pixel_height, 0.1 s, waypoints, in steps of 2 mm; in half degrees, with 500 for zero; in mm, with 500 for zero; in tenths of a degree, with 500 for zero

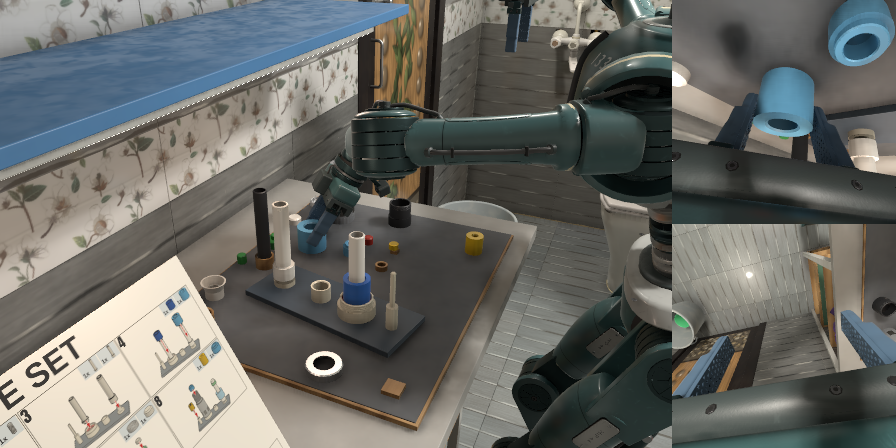R 372 236 1282, 0 100 0, -45 0 -89, 110. L -51 528 1001, -53 85 -10, 17 0 -99, 52. Base. Camera 1427, -1 46 89, 100 1 0

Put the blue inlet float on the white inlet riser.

R517040595 L309202483501500500498 B500500500
